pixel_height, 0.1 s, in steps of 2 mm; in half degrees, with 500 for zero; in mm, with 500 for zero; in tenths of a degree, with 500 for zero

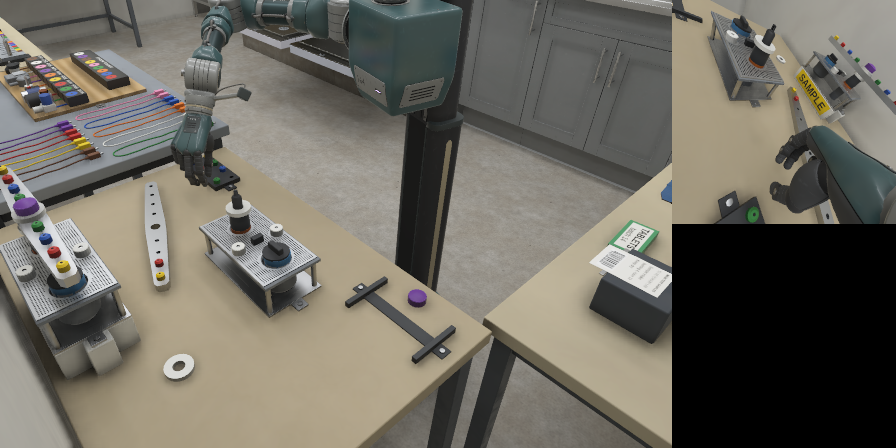R -307 596 975, 0 100 1, -21 1 -98, 25, tips 15 27 125, 24 67 126, 6 67 126, -9 40 66, -22 39 59. Base. Camera 1458, -1 60 80, 100 1 0

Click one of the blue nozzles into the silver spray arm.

R210166430501481499499t500500500i500500500m500500500r500499500l500500500 B500500500
